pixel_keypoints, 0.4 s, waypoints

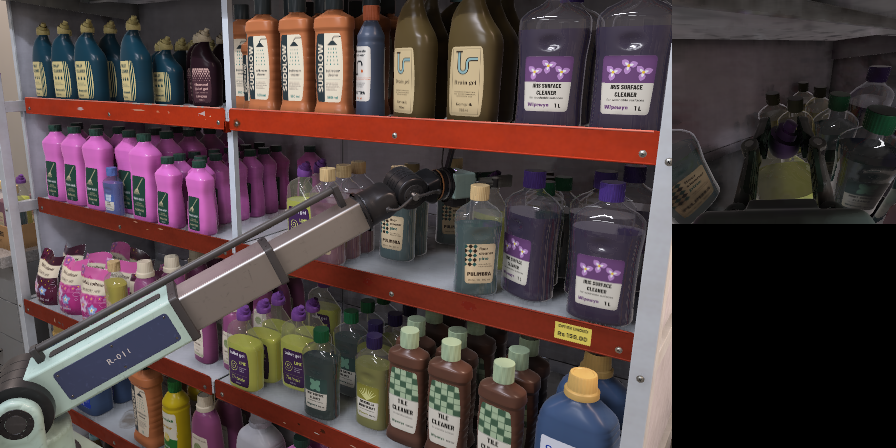R 346 -96 1309, 92 -10 39, 40 23 -89, 33. Base. Camera 1530, 0 -97 -25

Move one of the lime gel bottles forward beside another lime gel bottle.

R613427497658420486663422508 B500500500
